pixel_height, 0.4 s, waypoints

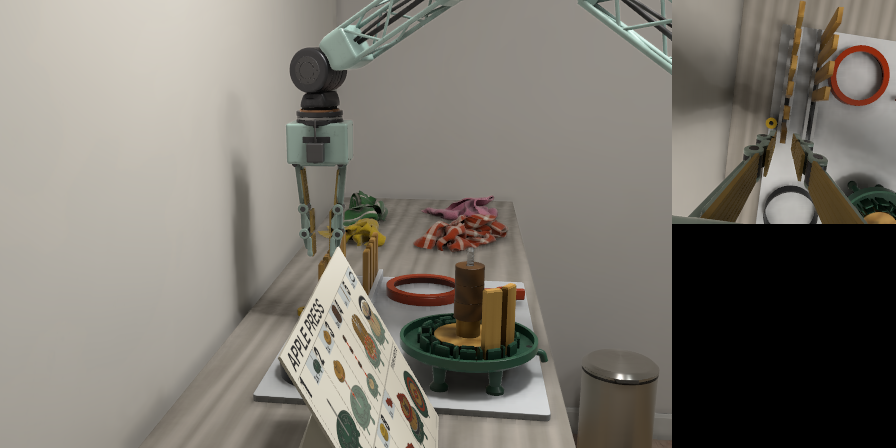R -29 392 1543, 1 100 -1, 99 -1 -16, 30. Base. Camera 558, 0 22 97, 100 1 0

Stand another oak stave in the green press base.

R322263123501500501500 B500500500
